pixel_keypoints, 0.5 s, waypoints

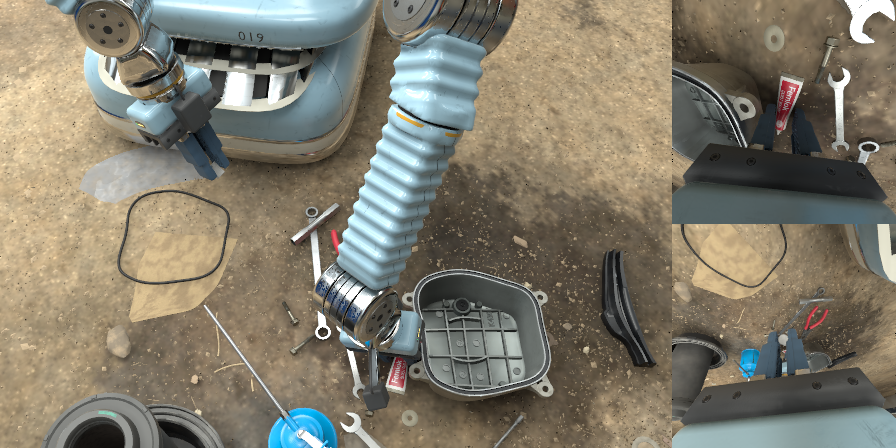R -163 -79 811, 32 65 69, 61 -70 37, 13. L 88 179 866, 30 43 85, -93 -5 36, 26. Camera 844, 0 -55 -84

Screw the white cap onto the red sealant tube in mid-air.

R329300500368419501383398499 L545629503530683494567677511
